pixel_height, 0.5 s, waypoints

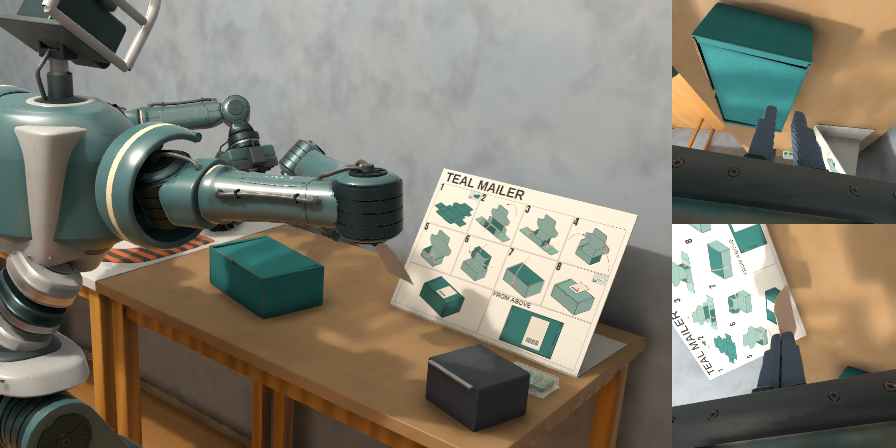R 80 471 1399, 58 71 40, -59 71 -39, 0. L -141 519 1742, 31 86 -42, 82 -1 58, 18. Base. Camera 684, 1 31 95, 100 -4 0

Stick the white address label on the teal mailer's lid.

R302214206501498499500 L260202166500500500500 B500500500
